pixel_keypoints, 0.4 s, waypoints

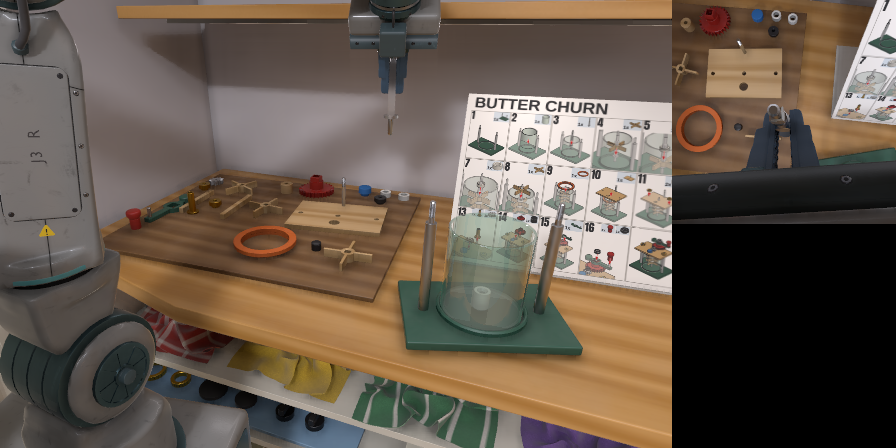R 82 -205 656, 8 54 84, 99 5 -13, 10. Base. Camera 390, 0 -91 -42

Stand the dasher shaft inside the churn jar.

R655180324624313351639314355 B500500500
